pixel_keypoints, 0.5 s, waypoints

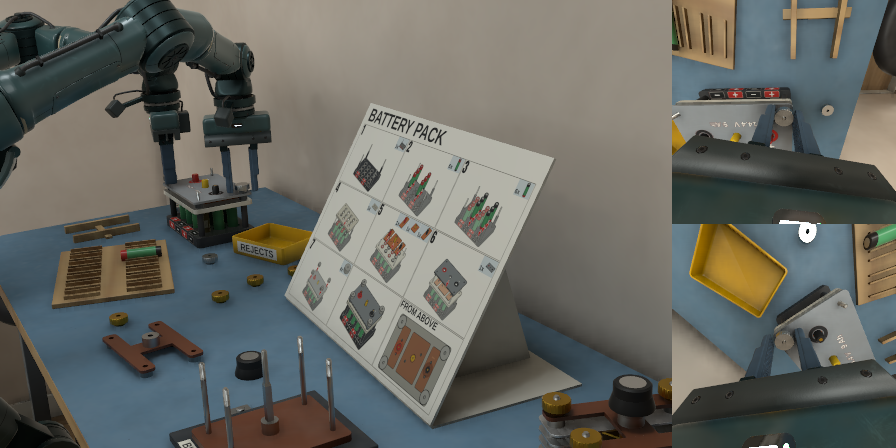R -161 -68 1567, 6 95 29, -99 9 -9, 31. L -301 -88 1658, 6 96 29, -24 -27 93, 25. Base. Camera 485, -5 -95 -29

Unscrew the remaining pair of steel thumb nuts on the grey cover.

R400336500412439499400440501 L327328500333424493335428507 B500500500
